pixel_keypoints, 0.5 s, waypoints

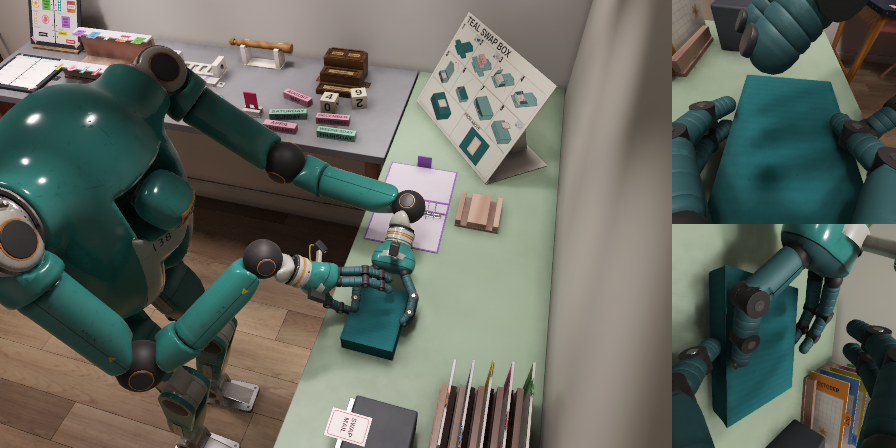R 60 145 1112, 82 35 45, 57 -49 -66, 112, tips 0 -66 144, 12 63 147, -12 63 147. L 88 178 1123, -29 92 -28, -95 -23 23, 86, tips 0 51 146, 12 -50 147, -12 -53 146. Base. Camera 989, -5 -68 -73

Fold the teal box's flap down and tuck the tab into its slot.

R471580502506624498540583503t500508502i500499500m500499500 L561546495522619495569639495t500503500i500500500m500511500 B500500500
